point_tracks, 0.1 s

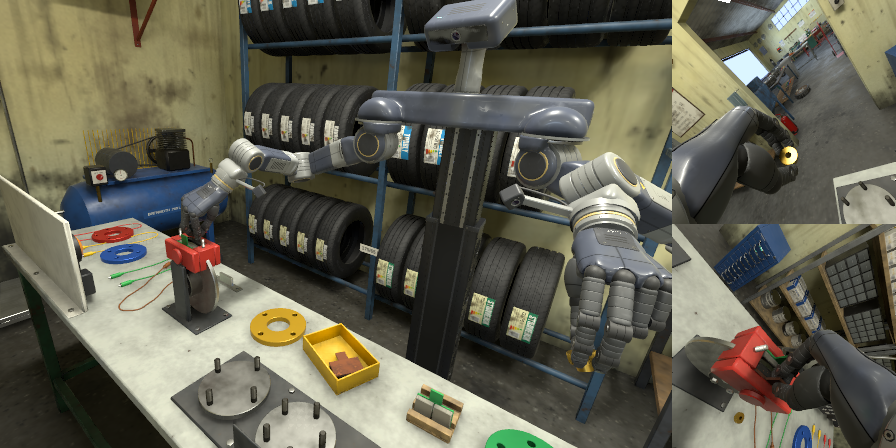R -356 24 891, -34 78 52, -61 23 -76, 0, tips 15 38 124, 24 51 126, 6 52 124, -10 40 63, -21 40 56. L 250 128 348, -23 97 -8, 35 16 92, 19, tips 15 -30 124, 23 -64 125, 6 -63 125, -10 -43 56, -22 -42 51. Base. Camera 1379, 5 -94 -34
0: (203.5, 194.0, 0.828)
1: (200.2, 231.5, 0.898)
2: (193.1, 233.5, 0.883)
3: (0.015, 0.038, 0.124)
4: (0.024, 0.051, 0.126)
5: (0.006, 0.052, 0.124)
6: (-0.010, 0.040, 0.063)
7: (-0.021, 0.040, 0.056)
10: (603.8, 234.6, 0.357)
11: (578.4, 347.4, 0.366)
12: (590.5, 354.5, 0.330)
13: (0.015, -0.030, 0.124)
14: (0.023, -0.064, 0.125)
15: (0.006, -0.063, 0.125)
16: (-0.010, -0.043, 0.056)
17: (-0.022, -0.042, 0.051)
base: (0.000, 0.000, 0.000)

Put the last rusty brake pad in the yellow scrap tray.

0: (203.0, 188.0, 0.823)
1: (199.7, 226.1, 0.893)
2: (192.5, 228.0, 0.878)
3: (0.017, 0.054, 0.119)
4: (0.022, 0.044, 0.123)
5: (0.006, 0.049, 0.122)
6: (-0.010, 0.040, 0.060)
7: (-0.020, 0.040, 0.054)
10: (603.8, 234.4, 0.357)
11: (580.5, 348.5, 0.359)
12: (587.9, 352.8, 0.337)
13: (0.017, -0.044, 0.120)
14: (0.022, -0.055, 0.123)
15: (0.006, -0.058, 0.123)
17: (-0.021, -0.042, 0.051)
